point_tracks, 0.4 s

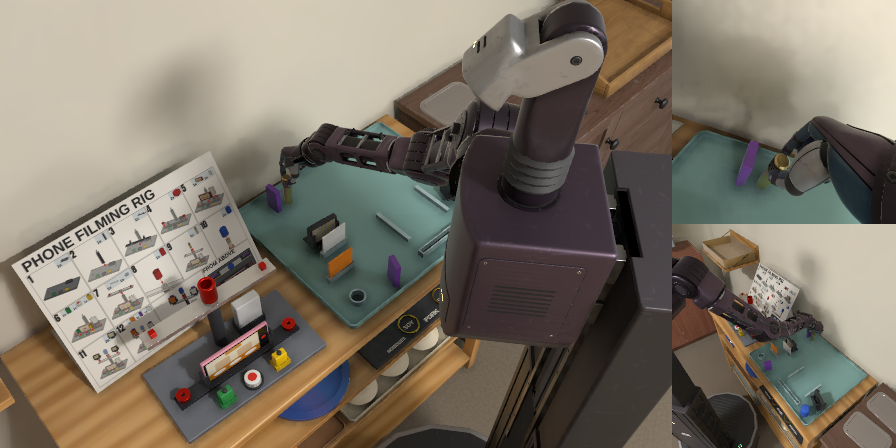R -113 -102 1543, -23 72 65, -46 -67 58, 7, tips 13 25 104, 14 52 105, 5 37 55, -8 34 50, -18 34 45. Base. Camera 1184, -1 -65 -76
0: (295.7, 136.5, 1.465)
1: (288.3, 182.2, 1.535)
2: (283.5, 174.9, 1.551)
3: (0.013, 0.025, 0.104)
4: (0.014, 0.052, 0.105)
5: (0.005, 0.037, 0.055)
6: (-0.008, 0.034, 0.050)
7: (-0.018, 0.034, 0.045)
base: (0.000, 0.000, 0.000)

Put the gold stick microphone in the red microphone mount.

0: (295.7, 132.2, 1.456)
1: (287.7, 177.5, 1.528)
2: (284.0, 172.0, 1.540)
3: (0.014, 0.041, 0.098)
4: (0.015, 0.036, 0.099)
5: (0.006, 0.038, 0.053)
6: (-0.008, 0.035, 0.048)
7: (-0.018, 0.035, 0.043)
